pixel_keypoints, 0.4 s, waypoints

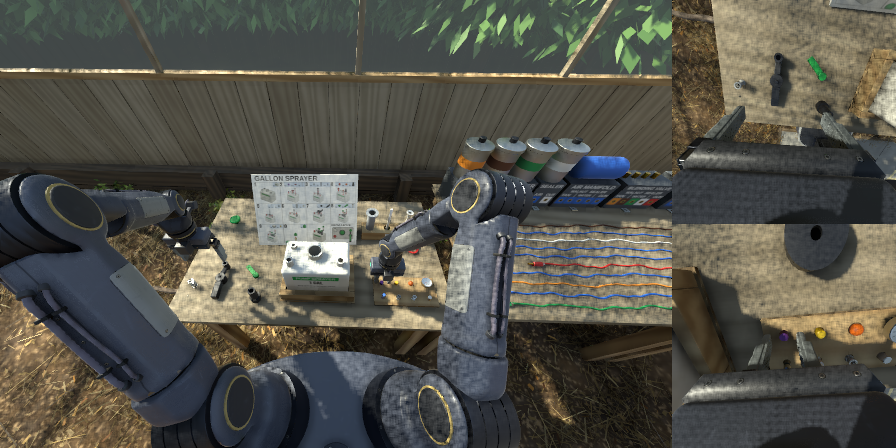R 172 207 829, 0 66 75, 100 2 -2, 36. L -416 103 709, 0 66 75, 100 0 0, 110. Base. Head 0 49. Camera 797, 0 -66 -75

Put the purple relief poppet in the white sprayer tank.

R551559511 L350512500389547500348547500 B500499500
